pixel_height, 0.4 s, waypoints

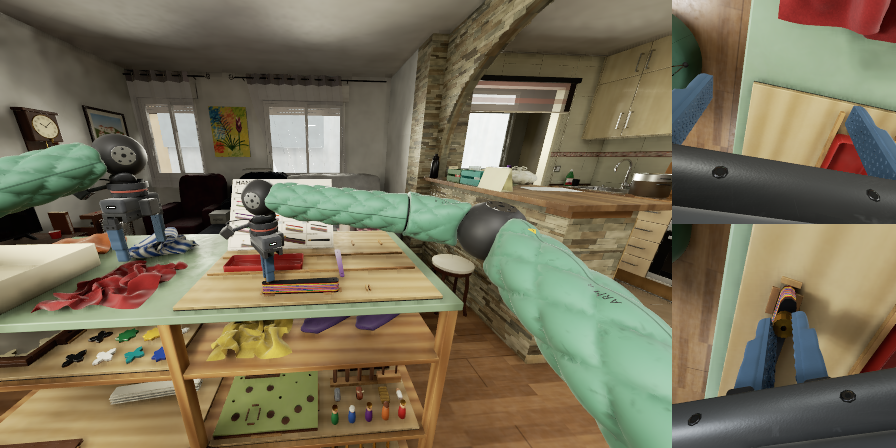R -179 304 535, 1 100 0, -58 0 81, 15. L -464 208 505, 0 100 0, -8 0 100, 110. Camera 372, 0 29 96, 100 0 0

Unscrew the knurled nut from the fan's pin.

R268275065499401500485 L143244165
